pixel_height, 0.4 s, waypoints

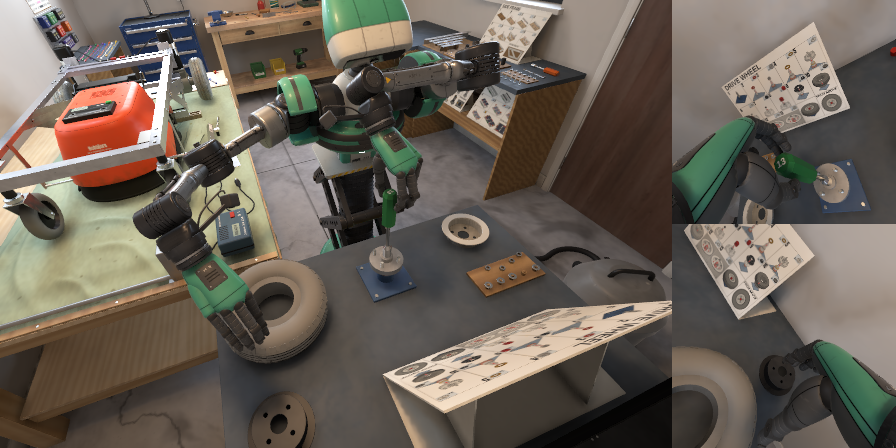R -203 499 301, 0 100 0, 73 0 -68, 96, tips 15 -10 124, 21 99 126, 4 104 126, -12 104 122, -28 102 103. L 85 416 509, -1 100 0, -59 0 81, 39, tips 15 -20 124, 24 -74 125, 6 -74 125, -10 -40 66, -22 -39 59. Base. Camera 690, -5 69 73, 100 7 0

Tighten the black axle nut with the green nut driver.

R244313191500502500501t500499500i500504498m500500500r500500500l500500500 L390201262500498500501t500501500i500500500m500500500r500500500l501500499 B500500500
